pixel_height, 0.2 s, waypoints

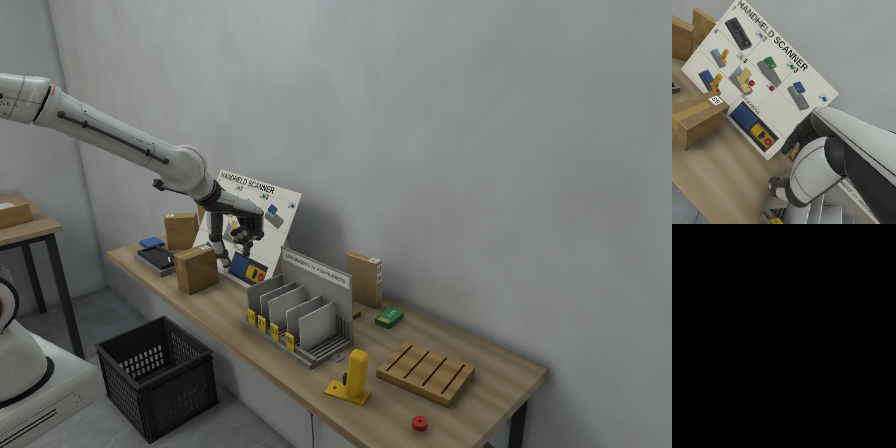R -264 488 1113, 2 100 0, 54 -1 84, 28, tips 21 32 177, 21 101 178, 9 61 105, -14 57 93, -30 55 84. Base. Camera 643, -1 35 94, 100 3 0

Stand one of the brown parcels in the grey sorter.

R229251157501481500503t500498500i500501500m500500500r500500500l500500499
